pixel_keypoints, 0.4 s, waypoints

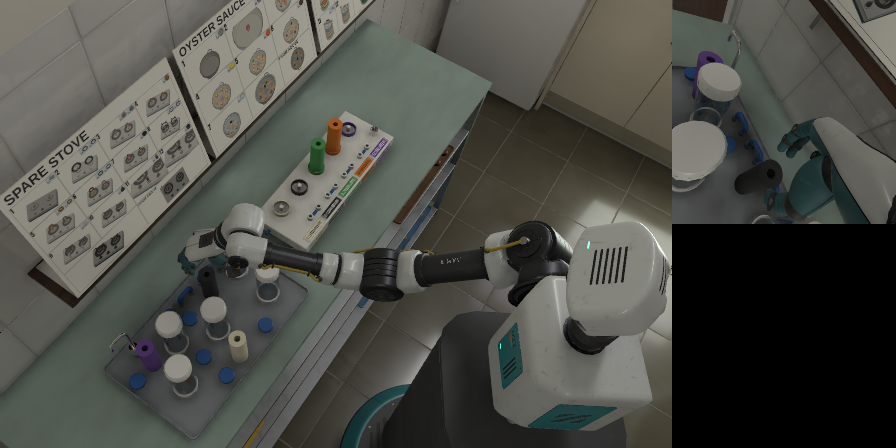R -310 107 1466, -7 51 86, -100 -5 -6, 50, tips 15 14 124, 24 79 125, 7 79 125, -10 40 66, -21 39 59. Base. Camera 1485, 8 -51 -86

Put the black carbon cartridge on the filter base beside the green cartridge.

R366540523387575522355574521t500499500i500501500m500500500r500500499l500500499 B500500500
